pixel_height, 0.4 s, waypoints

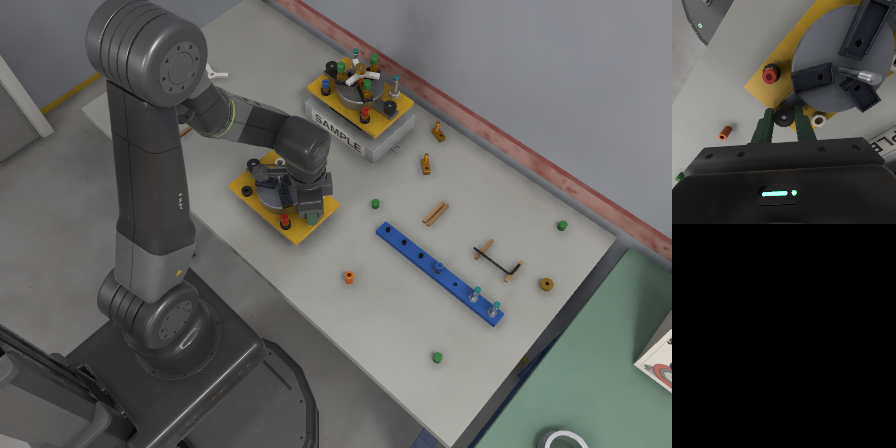R -66 994 593, 0 100 0, -12 0 99, 29. Base. Camera 1068, -1 87 49, 100 1 0

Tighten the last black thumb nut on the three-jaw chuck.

R310210075500605500472 B500500500
